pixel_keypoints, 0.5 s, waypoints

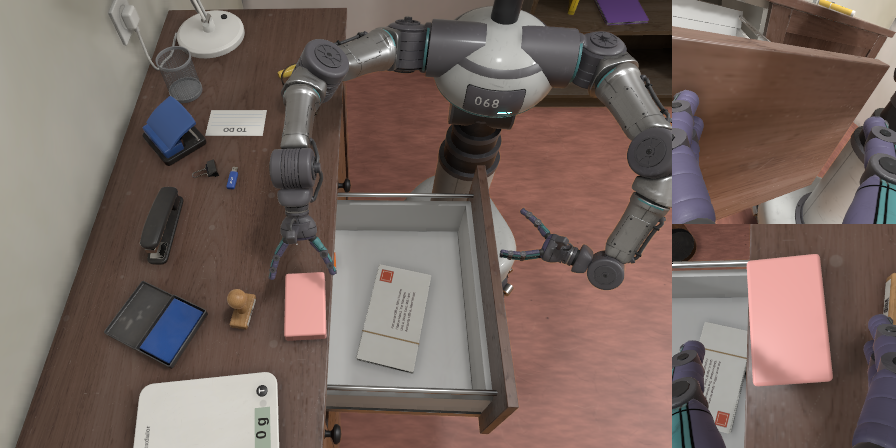R -55 76 835, 5 94 34, -100 5 3, 83, tips 0 -50 96, 8 49 97, -8 49 97. L 353 18 1004, -84 -39 37, 49 -83 26, 83, tips 0 50 96, 8 -49 97, -8 -49 97. Camera 1054, -5 -53 -85

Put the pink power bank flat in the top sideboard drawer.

R463516553496611550439614550t500505500i500495500m500495500 L738550500
